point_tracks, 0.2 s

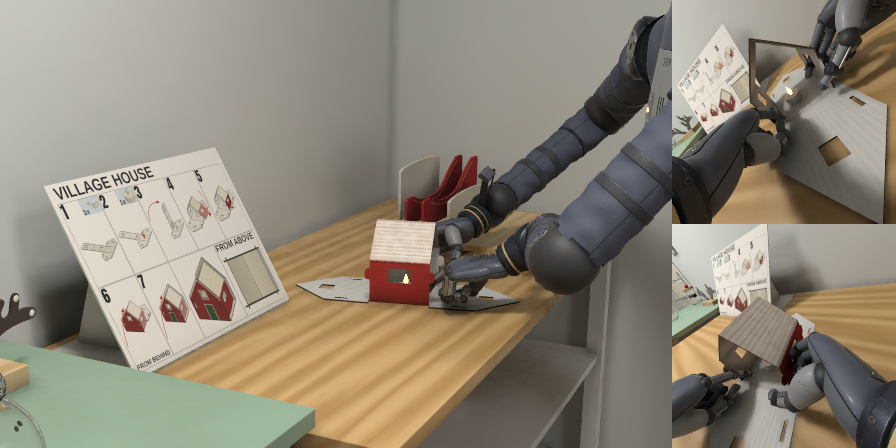R 176 83 1774, -19 73 -65, -97 -7 21, 31, tips 15 15 124, 13 77 125, 6 44 76, -10 40 66, -21 39 59. L 203 156 1667, -28 91 31, 92 35 -19, 0, tips 33 -78 95, 29 -110 121, 5 -40 64, -10 -38 59, -22 -37 55. Base. Camera 520, 0 -97 -23
0: (438.6, 220.2, 1.852)
1: (444.3, 268.8, 1.769)
2: (416.9, 266.7, 1.780)
3: (0.015, 0.015, 0.124)
4: (0.013, 0.077, 0.125)
5: (0.006, 0.044, 0.076)
6: (-0.010, 0.040, 0.066)
7: (-0.021, 0.039, 0.059)
10: (474.9, 250.5, 1.630)
11: (457.8, 314.9, 1.665)
12: (447.0, 310.7, 1.669)
13: (0.033, -0.078, 0.095)
14: (0.029, -0.110, 0.121)
15: (0.005, -0.040, 0.064)
16: (-0.010, -0.038, 0.059)
17: (-0.022, -0.037, 0.055)
base: (0.000, 0.000, 0.000)

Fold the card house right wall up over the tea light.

0: (438.4, 214.3, 1.861)
1: (444.4, 262.0, 1.776)
2: (417.2, 260.2, 1.787)
4: (0.014, 0.078, 0.125)
5: (0.006, 0.044, 0.075)
7: (-0.021, 0.039, 0.060)
10: (473.4, 253.3, 1.631)
11: (458.8, 318.6, 1.664)
12: (447.8, 314.7, 1.668)
14: (0.027, -0.091, 0.126)
